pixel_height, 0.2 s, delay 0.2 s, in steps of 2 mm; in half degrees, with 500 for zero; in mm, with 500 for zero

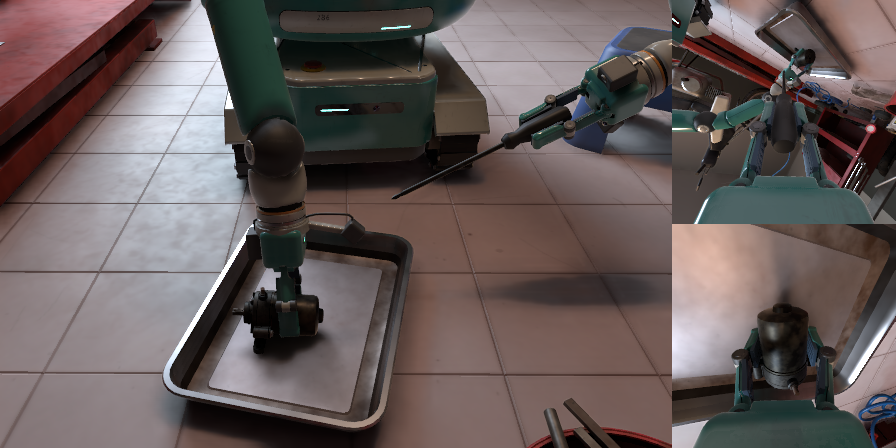R -62 533 528, 6 96 -27, -1 -27 -96, 53. L 271 320 667, -89 43 -15, 33 38 -86, 22. Camera 566, 0 58 81, 100 0 0

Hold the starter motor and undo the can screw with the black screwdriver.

R291309018500497500490 L536127123500500500478
